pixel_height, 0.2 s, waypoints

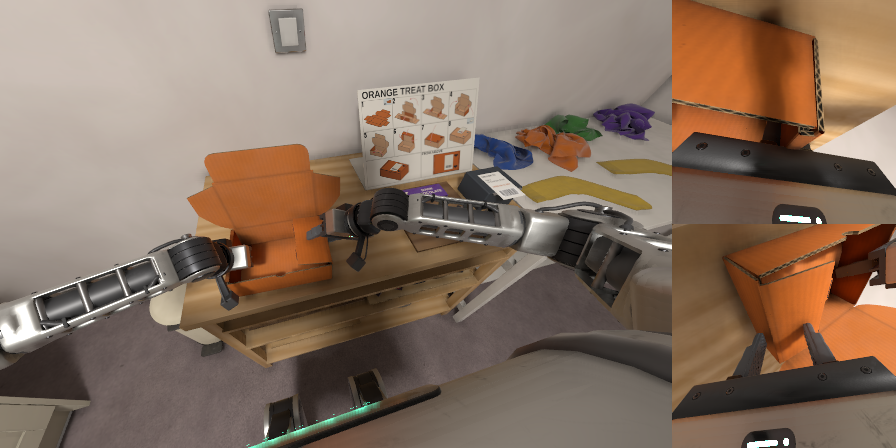R -35 437 329, -61 74 28, -79 -54 -30, 52. L -249 496 293, -10 87 49, -98 0 -21, 9. Base. Head -15 50. Camera 516, 0 76 64, 100 0 0

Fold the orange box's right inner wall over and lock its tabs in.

R319237075503504481499 L238264006501500499491 B500500500
